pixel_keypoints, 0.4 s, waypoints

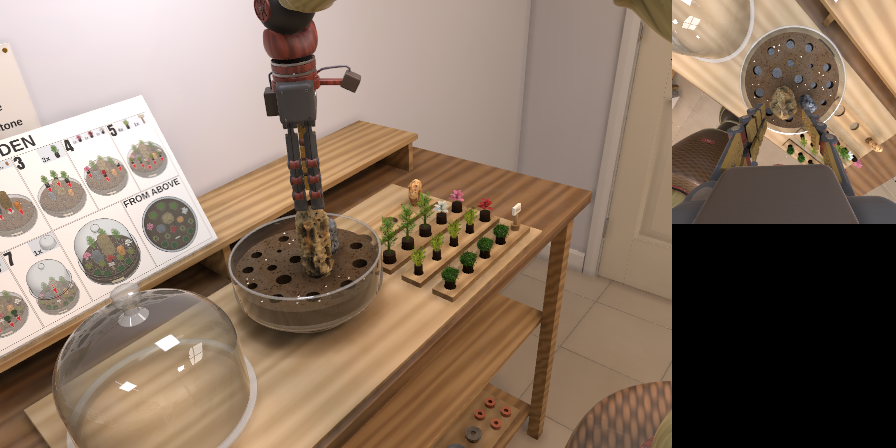R -43 -58 874, 9 86 50, -2 -50 86, 59. Camera 644, -9 -86 -51

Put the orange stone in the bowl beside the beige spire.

R512315631521422634514402611
